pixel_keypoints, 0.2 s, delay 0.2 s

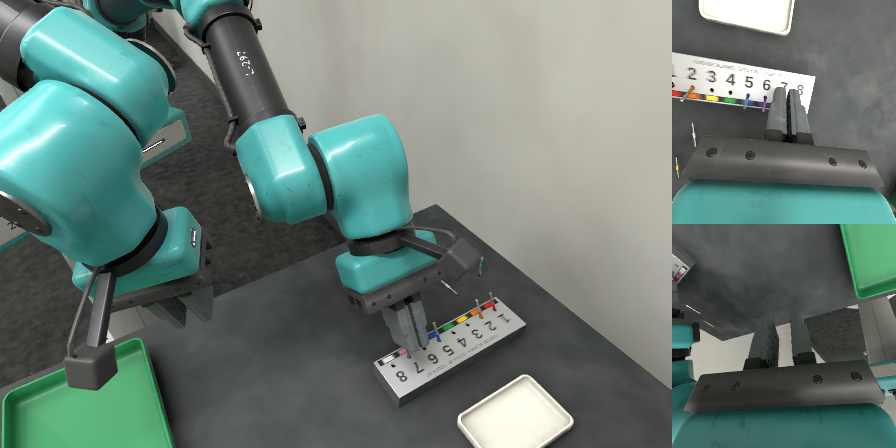R -143 76 448, 24 61 76, -96 26 9, 17. L 78 117 491, 29 94 20, -87 34 -34, 2. Camera 467, -6 -77 -64

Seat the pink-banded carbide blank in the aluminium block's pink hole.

R280506500 L542512503566673504580662501
